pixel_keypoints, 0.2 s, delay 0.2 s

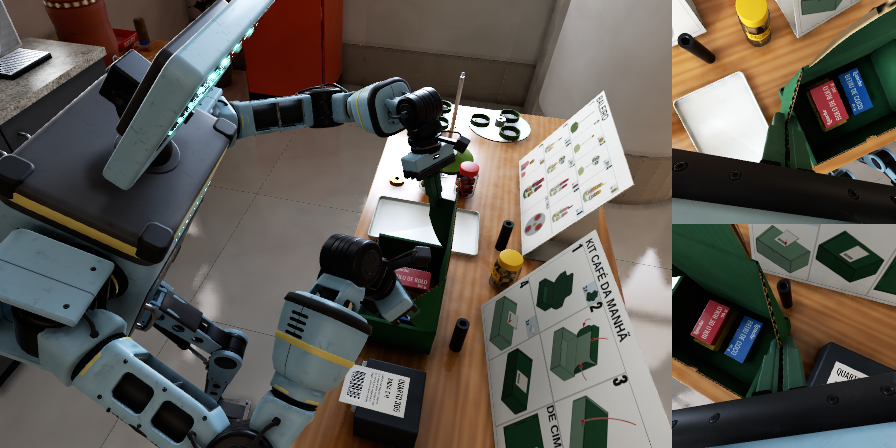R 133 151 832, 53 47 70, 37 62 -69, 2. L 220 -52 1029, 25 87 43, -79 44 -44, 2. Base. Camera 856, 1 -73 -68

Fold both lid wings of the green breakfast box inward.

R528568549566612521567622525 L575399497590473500592467499 B500500500
